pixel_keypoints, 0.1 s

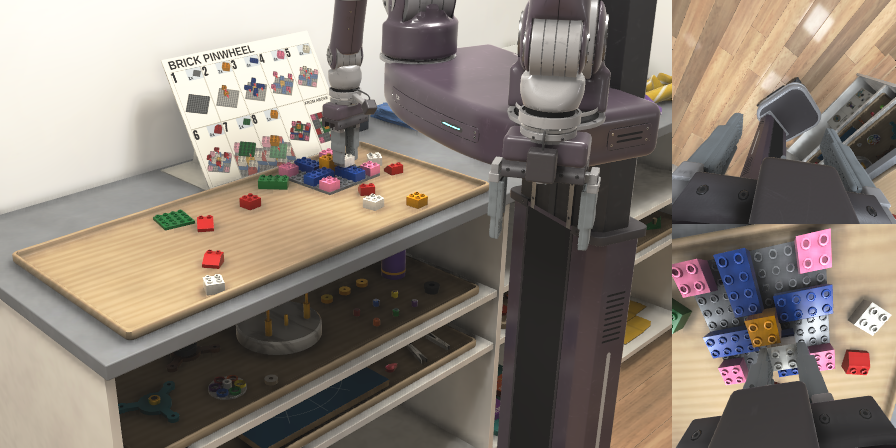R 20 -150 2038, 1 92 40, 70 -29 65, 30. L 246 9 1121, 0 92 39, -94 -13 32, 94. Base. Camera 742, -1 -92 -40

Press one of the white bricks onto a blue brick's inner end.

R508319500505400505511396496 L709368500 B500500500
